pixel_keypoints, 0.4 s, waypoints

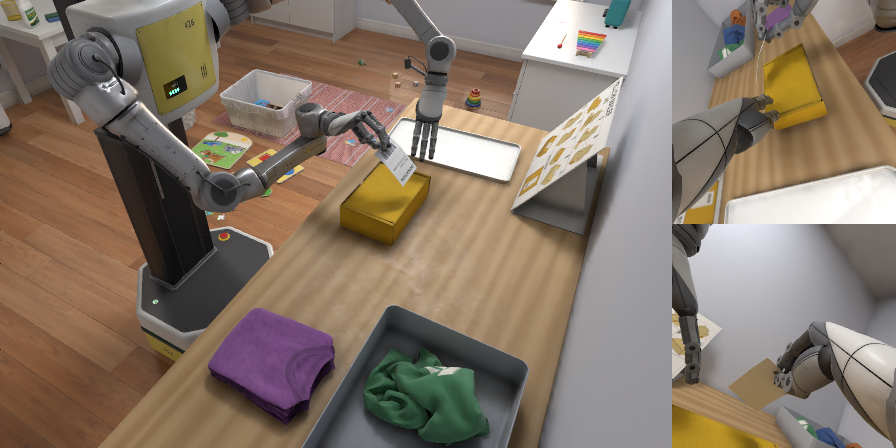R 121 -198 1194, 69 72 -8, 36 -44 -82, 0, tips 17 43 133, 25 56 135, 7 54 135, -11 46 60. L 250 -259 1365, 4 58 81, 22 -80 56, 39, tips 30 -105 101, 29 -155 105, 5 -165 111, -19 -156 106. Base. Camera 1633, 0 -73 -68

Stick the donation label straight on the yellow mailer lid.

R514335500t492517493i498493497m498492495r500499501 L589318500585358498583376501t500501501i499500501m500500500r500499499 B500500500
